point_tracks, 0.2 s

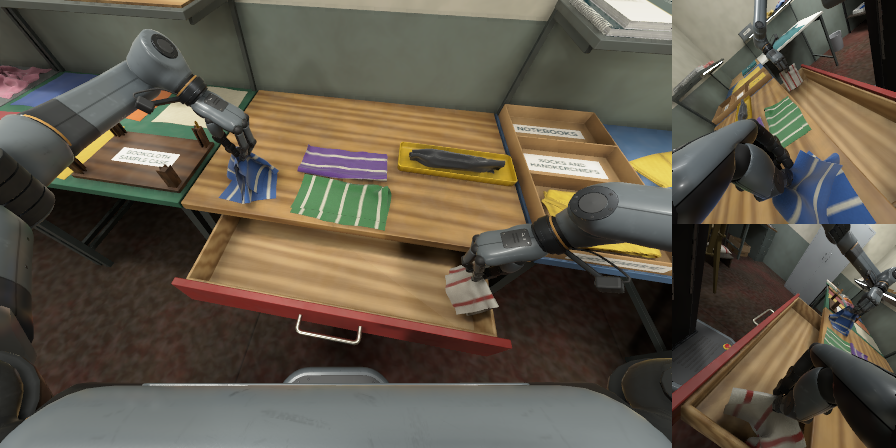R 295 104 527, 3 58 81, -99 -12 12, 0, tips 17 37 124, 24 51 125, 6 50 125, -14 43 56. L -237 -171 617, 0 57 82, -98 -14 10, 0, tips 17 -43 121, 24 -58 124, 6 -54 123, -14 -42 56. Base. Head 0 55. Camera 1305, 0 -57 -82
0: (507.9, 243.1, 0.430)
1: (482.8, 273.7, 0.526)
2: (472.6, 272.4, 0.529)
3: (0.017, 0.037, 0.124)
4: (0.024, 0.051, 0.125)
5: (0.006, 0.050, 0.125)
6: (-0.014, 0.043, 0.056)
10: (218.6, 105.1, 0.519)
11: (233.4, 151.8, 0.618)
12: (241.2, 152.7, 0.616)
13: (0.017, -0.043, 0.121)
14: (0.024, -0.058, 0.124)
15: (0.006, -0.054, 0.123)
16: (-0.014, -0.042, 0.056)
base: (0.000, 0.000, 0.000)
head: (-0.001, 0.959)

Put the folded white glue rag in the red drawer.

0: (503.9, 246.2, 0.438)
1: (480.6, 275.6, 0.534)
2: (470.6, 274.3, 0.537)
3: (0.019, 0.061, 0.115)
4: (0.023, 0.040, 0.121)
5: (0.006, 0.041, 0.119)
6: (-0.013, 0.042, 0.056)
13: (0.019, -0.054, 0.117)
14: (0.024, -0.049, 0.121)
15: (0.006, -0.049, 0.120)
16: (-0.013, -0.042, 0.057)
